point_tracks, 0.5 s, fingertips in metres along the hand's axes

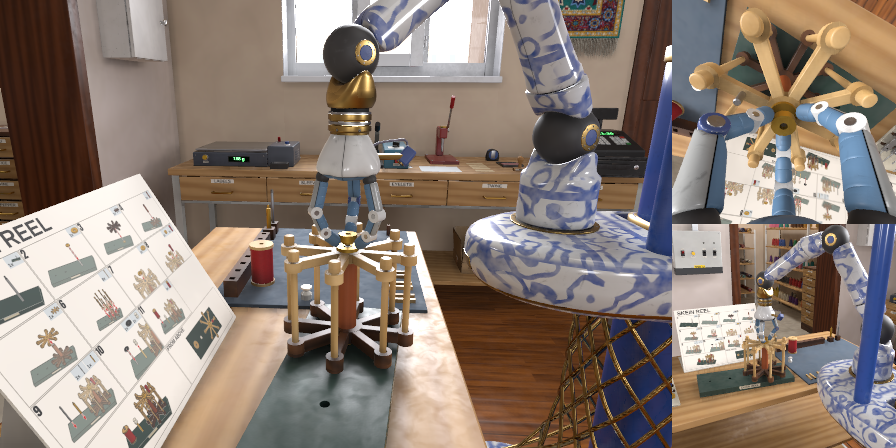R 16 18 684, -1 96 28, -22 27 -94, 26, tips 0 -21 145, 21 11 146, -16 8 146. Base. Camera 405, 0 -96 -28
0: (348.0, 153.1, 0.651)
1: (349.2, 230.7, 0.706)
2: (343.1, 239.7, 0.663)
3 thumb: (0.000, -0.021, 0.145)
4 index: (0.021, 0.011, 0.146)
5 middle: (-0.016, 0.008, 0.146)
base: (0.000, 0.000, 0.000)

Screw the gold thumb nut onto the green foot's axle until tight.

0: (349.0, 153.7, 0.651)
1: (339.7, 233.9, 0.692)
2: (356.2, 237.8, 0.674)
3 thumb: (0.000, -0.021, 0.144)
5 middle: (-0.008, 0.009, 0.144)
